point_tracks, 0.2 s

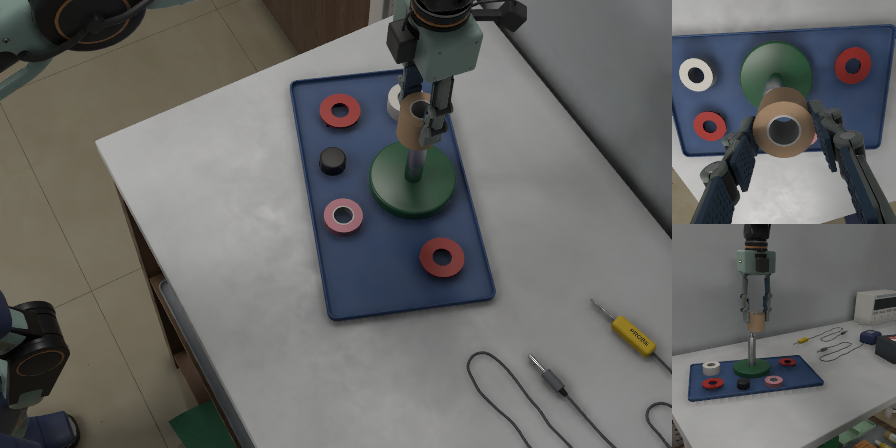R 102 -136 1170, -3 49 87, 36 82 -44, 49. Camera 1143, 3 -49 -87
0: (432.0, 46.1, 1.065)
1: (408.6, 88.7, 1.185)
2: (431.7, 132.8, 1.155)

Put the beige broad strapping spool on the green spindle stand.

0: (435.9, 37.7, 1.073)
1: (414.2, 83.4, 1.191)
2: (434.1, 121.1, 1.165)
